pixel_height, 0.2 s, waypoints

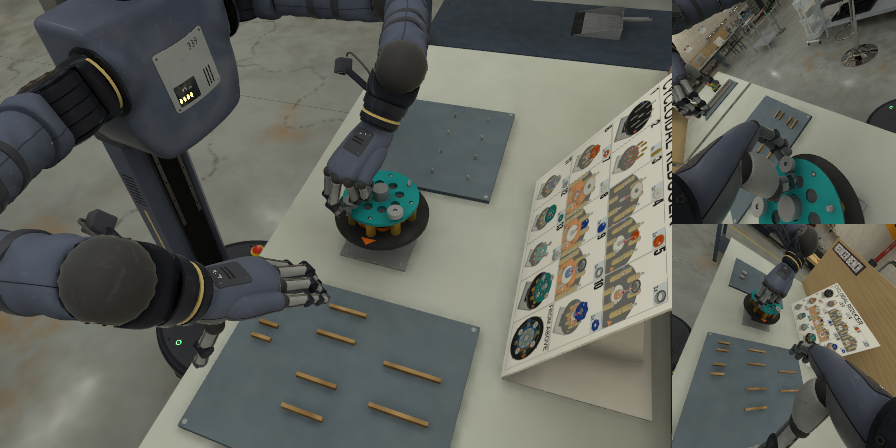R -141 515 330, 0 100 0, 78 0 63, 96, tips 15 -26 115, 21 119 115, 4 121 117, -12 121 113, -28 117 92. L -31 592 602, 1 100 2, 72 -1 69, 25, tips 14 -27 125, 24 -66 125, 6 -66 125, -10 -43 56, -22 -42 51. Base. Camera 707, -7 73 68, 100 9 0

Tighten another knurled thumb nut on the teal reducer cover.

R256323192500501500500t500500500m500499500l500501499 L350199115499452500502t500501499i500500500r500502505l500502505 B500500500
